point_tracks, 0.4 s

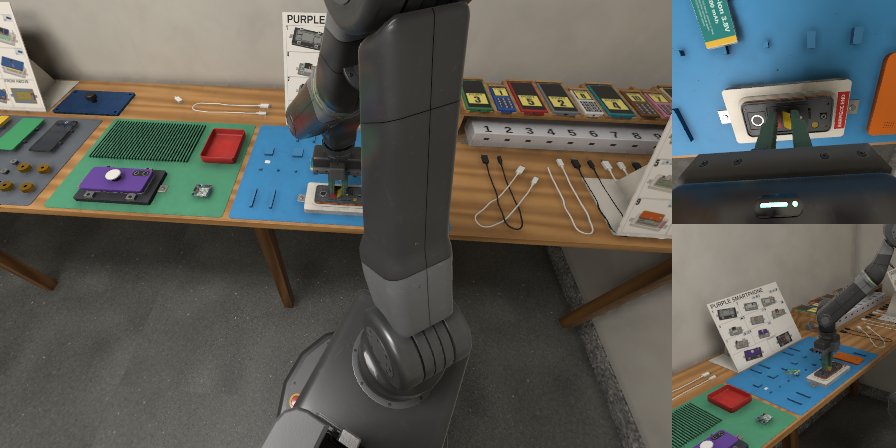R 6 -87 751, 0 58 82, 100 6 -4, 18. Base. Camera 597, 0 -58 -81
0: (337.5, 151.1, 0.653)
1: (329.7, 187.8, 0.751)
2: (344.8, 188.6, 0.750)
base: (0.000, 0.000, 0.000)

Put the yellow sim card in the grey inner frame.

0: (338.9, 151.2, 0.652)
1: (330.8, 187.9, 0.751)
2: (346.0, 188.7, 0.749)
